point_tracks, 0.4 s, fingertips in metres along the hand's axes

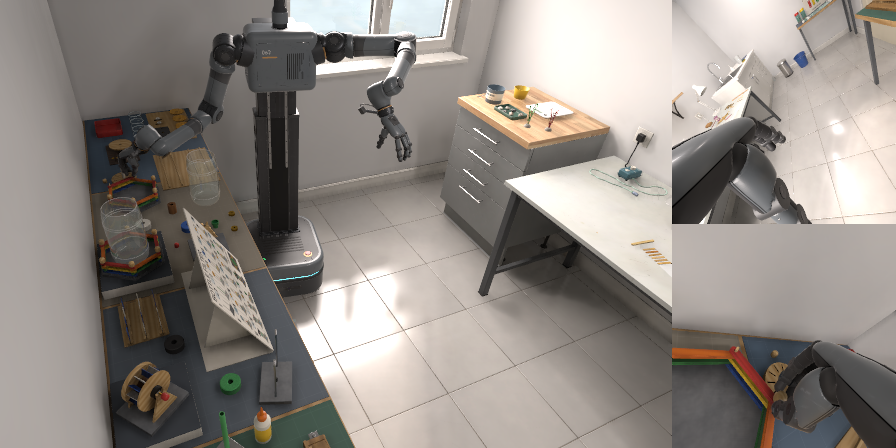R -844 -211 1968, -11 78 62, -92 -32 24, 9, tips 16 34 123, 25 60 124, 6 58 123, -13 42 57. L 208 -276 1821, -5 79 61, -70 -47 55, 96, tips 17 13 122, 29 -106 123, 6 -107 125, -18 -107 121. Base. Camera 1143, 6 -79 -61
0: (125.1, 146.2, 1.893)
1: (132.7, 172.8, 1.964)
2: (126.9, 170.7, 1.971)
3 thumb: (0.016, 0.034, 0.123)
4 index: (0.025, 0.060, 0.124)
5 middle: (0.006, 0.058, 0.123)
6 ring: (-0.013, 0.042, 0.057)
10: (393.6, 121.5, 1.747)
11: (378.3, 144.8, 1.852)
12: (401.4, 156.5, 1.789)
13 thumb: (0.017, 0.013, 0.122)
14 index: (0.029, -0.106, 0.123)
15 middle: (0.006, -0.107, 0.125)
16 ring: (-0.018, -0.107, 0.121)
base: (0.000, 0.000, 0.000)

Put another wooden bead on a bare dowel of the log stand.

0: (125.1, 146.3, 1.893)
1: (133.1, 173.1, 1.963)
2: (126.4, 170.7, 1.971)
3 thumb: (0.016, 0.031, 0.123)
4 index: (0.025, 0.062, 0.124)
5 middle: (0.006, 0.061, 0.123)
6 ring: (-0.013, 0.041, 0.057)
10: (393.6, 121.6, 1.747)
11: (378.3, 144.8, 1.852)
12: (401.4, 156.5, 1.789)
